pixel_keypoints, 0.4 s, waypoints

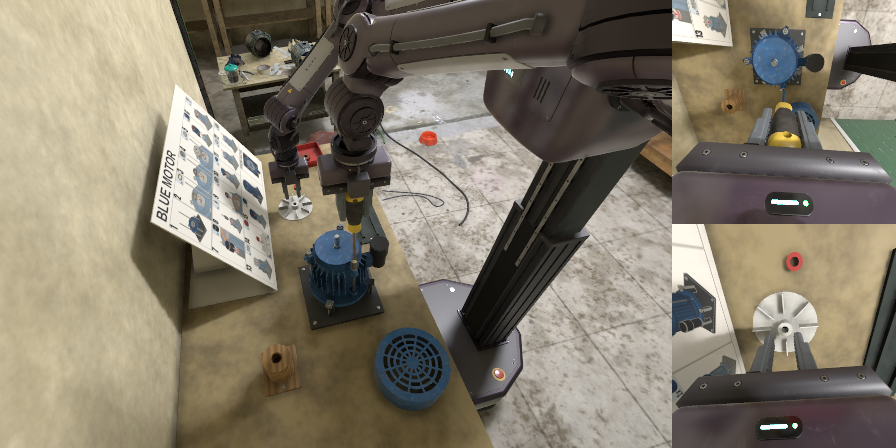R -136 -94 1097, 2 67 75, 97 -19 14, 26. L 32 -23 634, 4 65 76, 98 -17 9, 32. Base. Camera 821, -3 -66 -75

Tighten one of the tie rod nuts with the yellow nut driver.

R451409500 L520403503523486490515478513
